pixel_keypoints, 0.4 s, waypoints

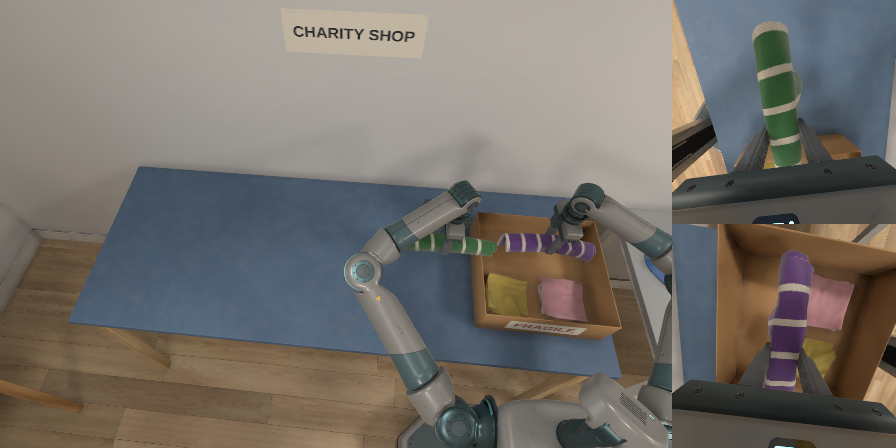R 711 67 1391, 1 54 84, -10 84 -53, 44. L 347 63 1339, 1 53 85, 9 -85 52, 49. Base. Camera 2245, -2 -53 -85

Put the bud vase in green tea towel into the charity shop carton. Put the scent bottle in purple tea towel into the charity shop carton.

R721509523704525520708546524 L614499499606516498606540501 B500500500
